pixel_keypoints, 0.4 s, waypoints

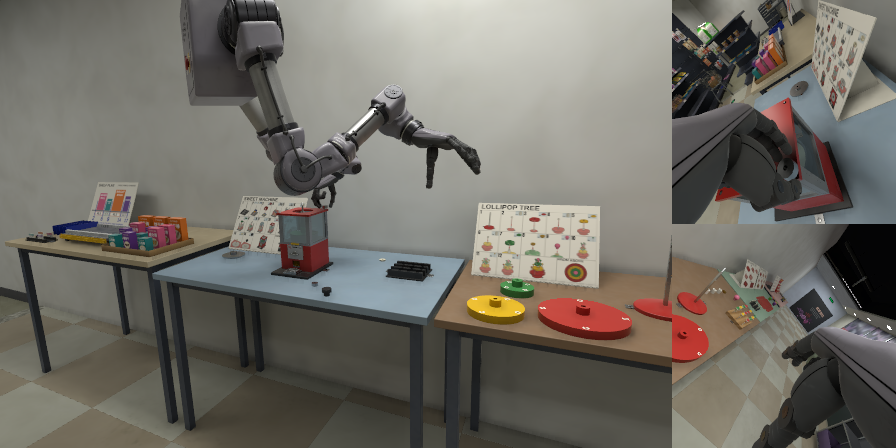R 288 -117 989, 23 96 -15, 88 -27 -38, 96, tips 15 -12 123, 26 105 124, 5 106 125, -16 106 122, -40 102 103. L -47 -83 1722, 4 98 20, 98 1 -21, 32, tips 15 -23 124, 23 -70 125, 5 -70 125, -11 -40 66, -27 -38 60. Base. Camera 524, -4 -98 -20

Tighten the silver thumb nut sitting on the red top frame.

R601361500t500500500 L487428500492470500484470500t500492500i499508500m500506500r500500500l500500500 B500500500
